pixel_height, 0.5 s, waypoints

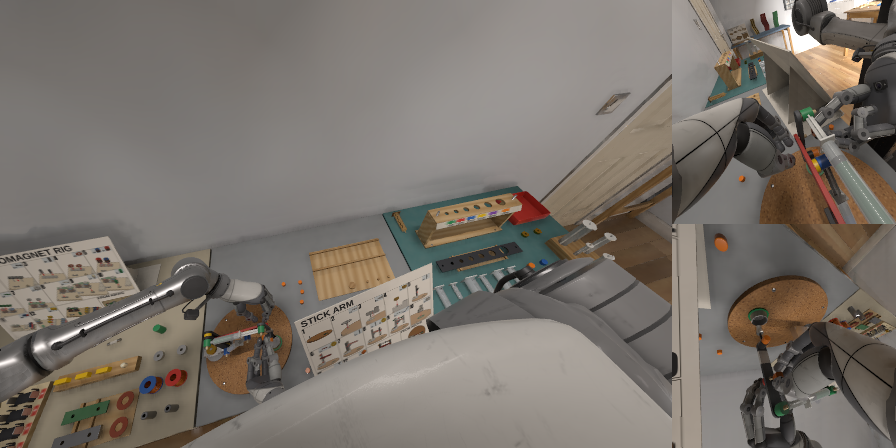R -197 695 124, -26 0 97, -62 77 -17, 6, tips 17 39 134, 26 62 136, 7 60 136, -11 46 60. L -226 695 190, 9 95 -30, -97 1 -26, 11, tips 16 -37 134, 25 -64 135, 7 -64 135, -11 -65 131. Base. Head -24 52. Camera 856, 0 79 61, 100 0 0

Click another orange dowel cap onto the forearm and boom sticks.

R264340161500500500494t498508498i499494498m500498498r500500500 L258317161500500500501t500500500i500500500m500500500r500500500 B500500500
